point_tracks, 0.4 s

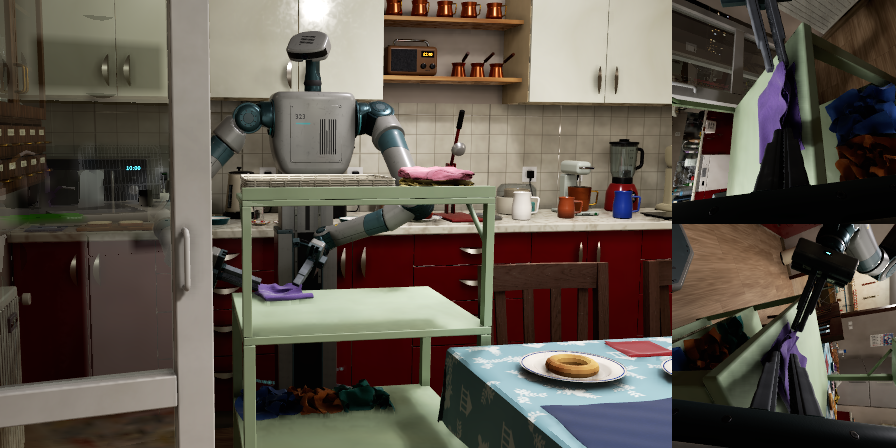R -250 188 2364, 94 35 7, 34 -83 -44, 13. L -125 191 2398, -35 54 -76, -22 75 63, 2. Base. Camera 1301, 1 -99 -12
0: (218.9, 269.9, 2.356)
1: (253.6, 287.2, 2.371)
2: (256.7, 278.7, 2.357)
10: (309.7, 261.1, 2.490)
11: (294.9, 285.5, 2.405)
12: (296.2, 280.6, 2.391)
base: (0.000, 0.000, 0.000)

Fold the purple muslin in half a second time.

0: (211.7, 268.2, 2.354)
1: (246.6, 285.2, 2.369)
2: (249.6, 276.7, 2.354)
10: (309.7, 261.1, 2.490)
11: (295.0, 285.3, 2.405)
12: (296.2, 280.9, 2.392)
